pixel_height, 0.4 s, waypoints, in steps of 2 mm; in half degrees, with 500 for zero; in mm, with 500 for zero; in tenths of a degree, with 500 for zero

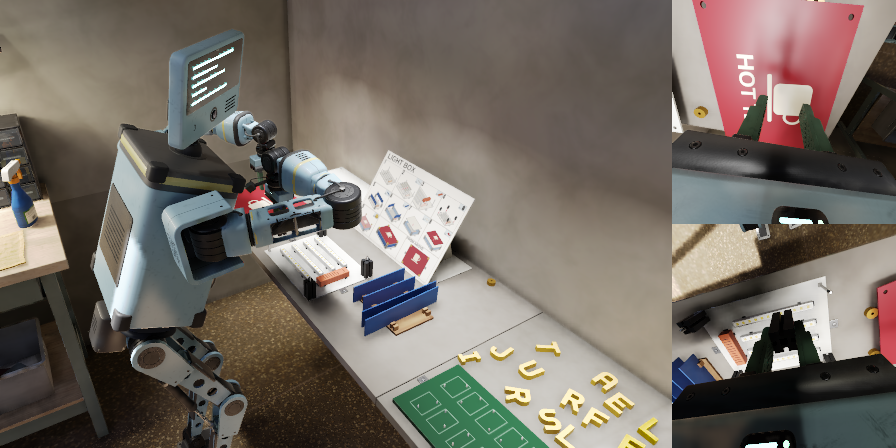R -170 820 1383, 0 100 -1, -50 1 87, 26. L -247 853 1703, 0 100 0, -85 0 -53, 41. Base. Camera 1842, 0 51 86, 100 -1 0

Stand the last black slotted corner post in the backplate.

R266216500500496501474 L267184495500500500500 B500500500
